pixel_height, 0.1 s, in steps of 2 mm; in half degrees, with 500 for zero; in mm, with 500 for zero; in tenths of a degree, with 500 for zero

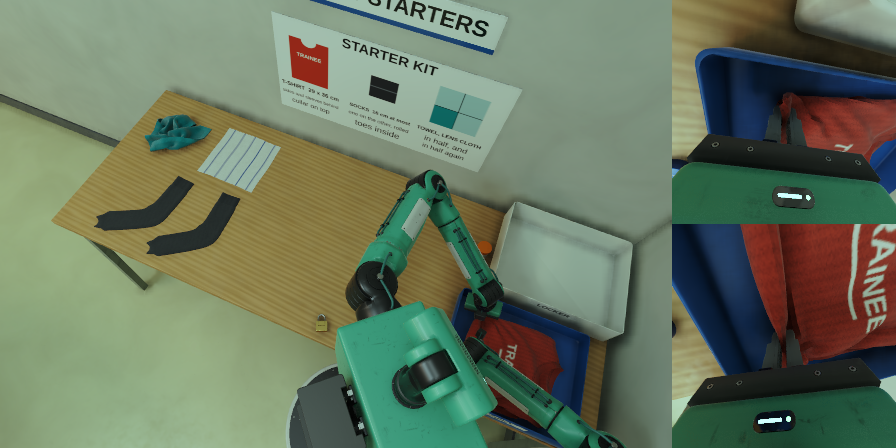R 455 1442 251, 17 98 -5, 91 -17 -38, 8. L 538 1444 432, 18 98 -7, 90 -19 -38, 8. Base. Camera 2303, 2 88 48, 100 -3 0

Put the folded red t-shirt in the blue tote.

R462369430499500500496 L478315429500500500496 B500500500
